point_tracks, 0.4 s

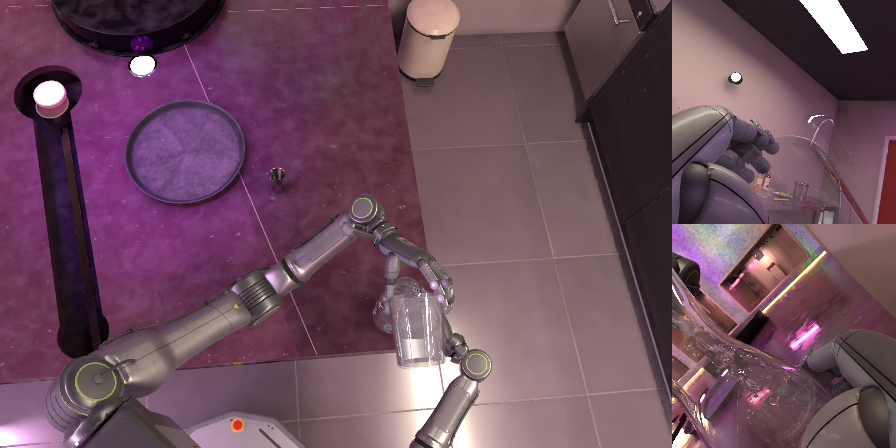R 142 210 1417, -98 -11 18, 17 -91 38, 87, tips 18 3 148, 25 108 150, 5 109 149, -15 110 144, -33 110 129. L 165 176 1185, 7 99 -10, -79 12 60, 114, tips 17 13 147, 24 -132 144, 4 -122 150, -15 -119 145, -33 -116 126. Camera 1479, 5 -38 -92
0: (438.9, 312.4, 1.395)
1: (388.1, 326.5, 1.396)
2: (393.9, 285.6, 1.437)
3: (0.018, 0.003, 0.148)
4: (0.025, 0.108, 0.150)
5: (0.005, 0.109, 0.149)
6: (-0.015, 0.110, 0.144)
7: (-0.033, 0.110, 0.129)
10: (408.3, 249.6, 1.197)
11: (386.2, 306.9, 1.225)
12: (441.5, 305.1, 1.144)
13: (0.017, 0.013, 0.147)
14: (0.024, -0.132, 0.144)
15: (0.004, -0.122, 0.150)
16: (-0.015, -0.119, 0.145)
17: (-0.033, -0.116, 0.126)

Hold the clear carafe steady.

0: (438.7, 312.2, 1.395)
1: (388.4, 323.4, 1.400)
2: (393.3, 288.3, 1.435)
3: (0.017, 0.019, 0.148)
4: (0.024, 0.101, 0.149)
5: (0.005, 0.107, 0.149)
6: (-0.015, 0.108, 0.145)
7: (-0.033, 0.109, 0.128)
10: (407.6, 248.5, 1.201)
11: (387.5, 306.5, 1.222)
12: (439.6, 303.1, 1.145)
13: (0.019, -0.023, 0.152)
14: (0.022, -0.111, 0.150)
15: (0.007, -0.105, 0.150)
17: (-0.033, -0.118, 0.125)
